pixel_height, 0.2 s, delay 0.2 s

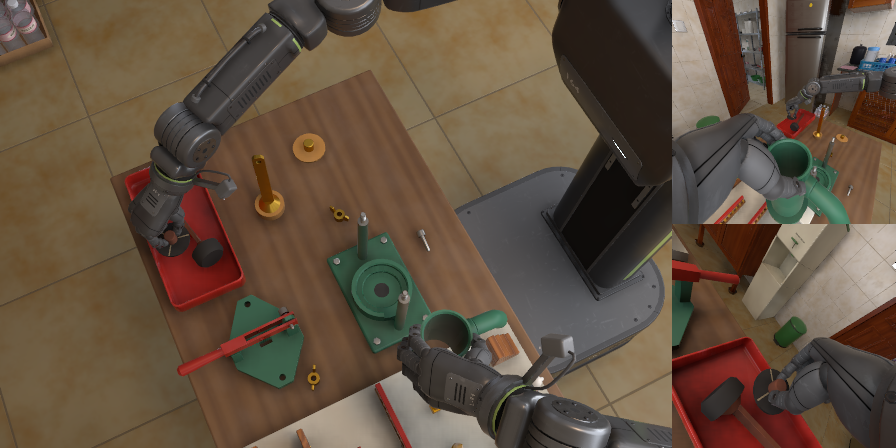R -285 1068 434, 0 100 0, -71 0 -71, 6, tips 13 25 104, 13 50 106, 6 38 53, -8 36 48, -18 35 43. L 102 834 214, 6 76 64, 100 0 -10, 51, tips 12 -8 105, 18 -72 106, 3 -73 106, -11 -67 102, -23 -68 92. Base. Camera 1148, -2 92 39, 100 3 0

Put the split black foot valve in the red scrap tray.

R169238073500500500494t501511497i502488496m500499501r500500500l500500500 L446337315500500500485t507450479i499530493m501518497r501508499l500500500 B500500500
